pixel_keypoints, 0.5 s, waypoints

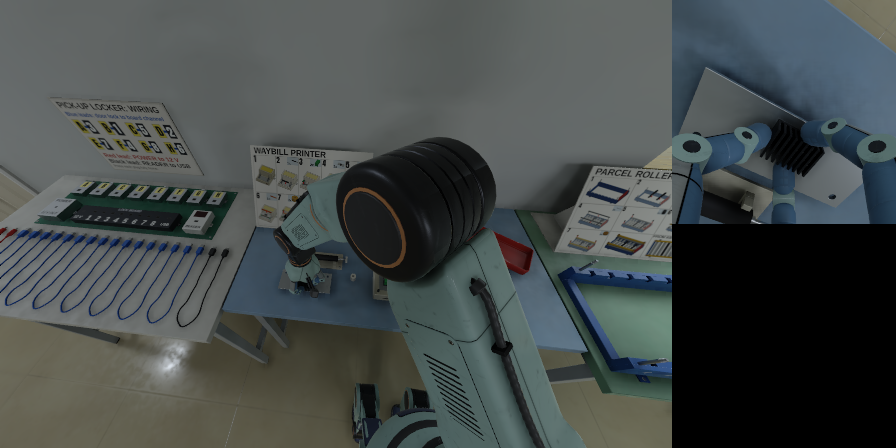R -92 182 701, 0 63 78, -100 -7 5, 27, tips 0 -19 146, 20 12 146, -20 11 146. Base. Camera 692, 0 -63 -78

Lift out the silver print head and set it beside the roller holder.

R465557499480586498459583500t500489500i509505500m492505500 B500500500
